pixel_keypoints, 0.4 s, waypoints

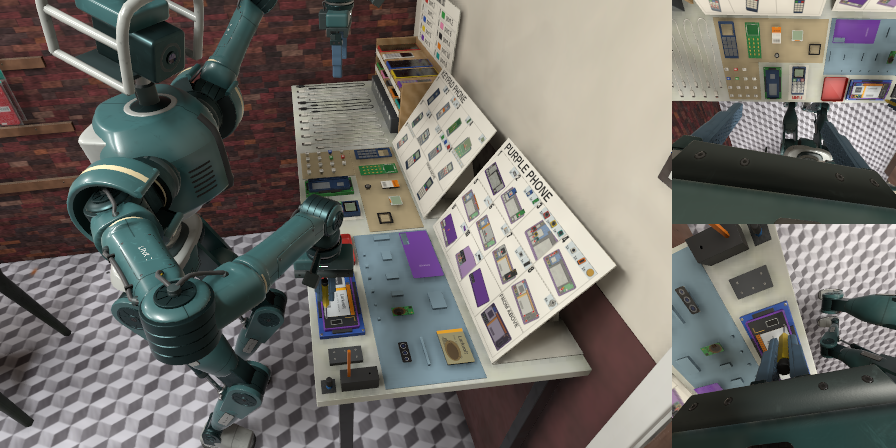R -21 143 879, 2 76 65, -100 2 0, 13. L 10 -385 1025, 2 76 65, -11 65 -75, 110. Base. Camera 776, -2 -76 -65

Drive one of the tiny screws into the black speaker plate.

R485543502492610495486600509 L502176500 B499500500
